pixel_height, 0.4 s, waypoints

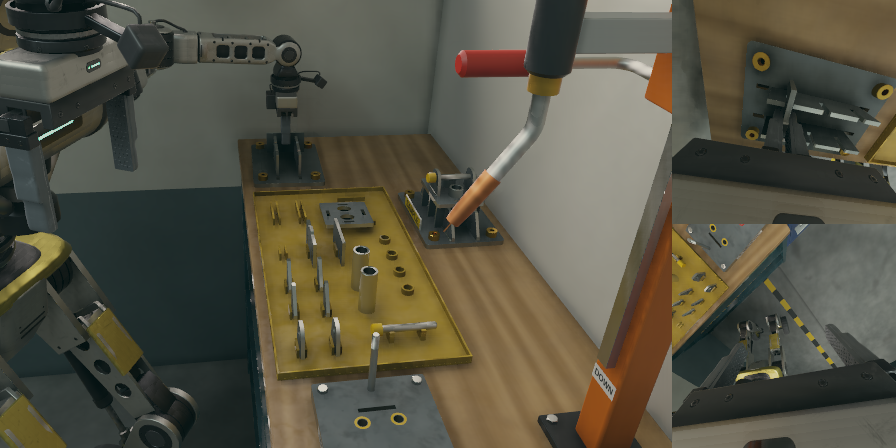R -204 258 500, 0 100 0, -27 0 -96, 110. L -96 600 1443, 0 100 0, 14 0 -99, 6. Base. Camera 653, 2 50 87, 100 -4 0

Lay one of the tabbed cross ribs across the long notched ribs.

R086183396 L285139047500500500494 B500500500
